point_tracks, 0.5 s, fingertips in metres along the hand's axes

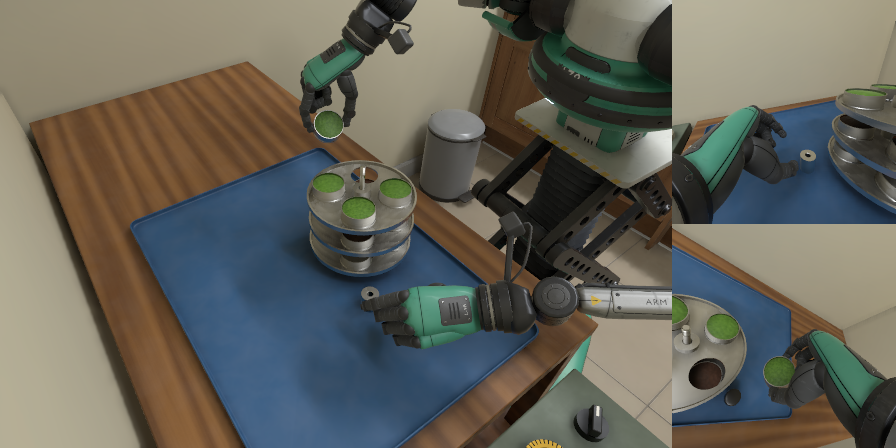R -15 -176 769, 1 69 73, -97 19 -17, 31, tips 15 15 124, 15 76 126, 6 45 63, -10 43 56, -22 42 51. L 69 116 643, -57 17 81, 82 -1 58, 26, tips 15 -18 124, 15 -75 125, 7 -43 74, -10 -40 66, -22 -39 60. Camera 1410, -1 -72 -69
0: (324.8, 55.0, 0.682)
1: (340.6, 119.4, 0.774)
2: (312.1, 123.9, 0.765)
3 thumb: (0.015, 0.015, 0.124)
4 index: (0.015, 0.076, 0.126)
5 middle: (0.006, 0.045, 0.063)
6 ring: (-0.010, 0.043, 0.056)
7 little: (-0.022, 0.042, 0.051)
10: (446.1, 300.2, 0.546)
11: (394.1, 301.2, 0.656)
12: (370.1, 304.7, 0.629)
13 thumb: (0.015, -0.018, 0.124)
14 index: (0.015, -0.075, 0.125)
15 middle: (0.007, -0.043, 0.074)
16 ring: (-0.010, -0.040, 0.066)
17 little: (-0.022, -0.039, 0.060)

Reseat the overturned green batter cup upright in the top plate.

0: (350.7, 55.9, 0.692)
1: (361.1, 133.6, 0.732)
2: (339.4, 133.6, 0.733)
3 thumb: (0.017, 0.034, 0.122)
4 index: (0.017, 0.058, 0.122)
7 little: (-0.021, 0.042, 0.051)
10: (446.1, 300.2, 0.546)
11: (394.1, 301.2, 0.655)
12: (370.1, 304.8, 0.629)
16 ring: (-0.009, -0.040, 0.066)
17 little: (-0.021, -0.039, 0.060)
